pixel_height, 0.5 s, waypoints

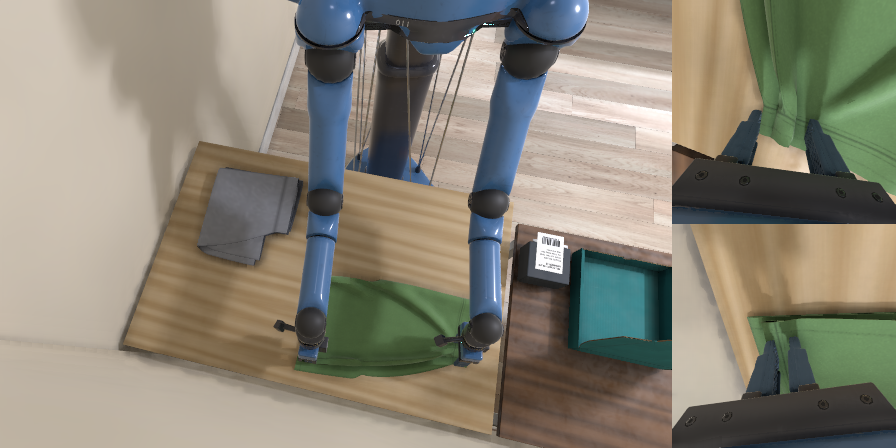R -95 1256 44, -7 95 -30, 16 31 94, 16. L 326 1250 51, -5 98 -20, 12 21 97, 54. Base. Camera 1280, -2 94 33, 100 2 0

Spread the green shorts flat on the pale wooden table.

R306367026493500502500 L457366034488500503500 B500500500
